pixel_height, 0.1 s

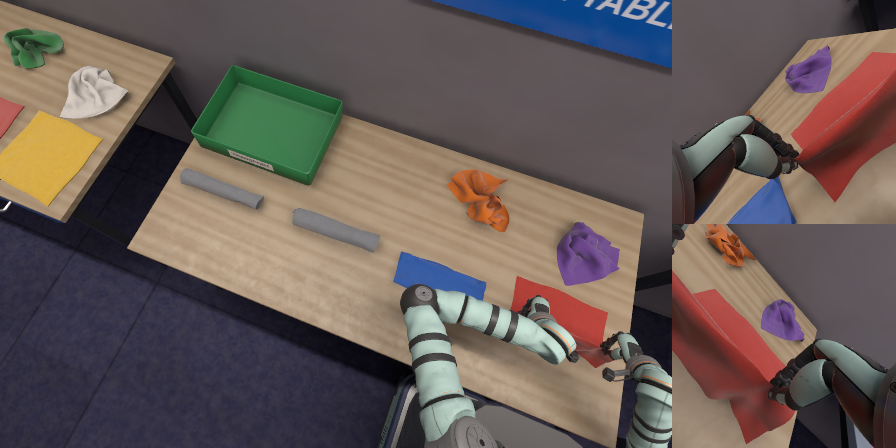R 706 1025 32, 0 100 0, 38 0 93, 0, tips 11 28 104, 17 38 104, 4 40 105. L 516 1024 119, 0 100 0, -38 0 -92, 0, tips 13 -35 104, 21 -42 105, 4 -34 103. Base. Camera 1122, 0 94 34, 100 0 0

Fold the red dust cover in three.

R608340107500500500500t503517494i499491496m500495498 L529306108500500500501t502483493i496512494m500501499 B500500500
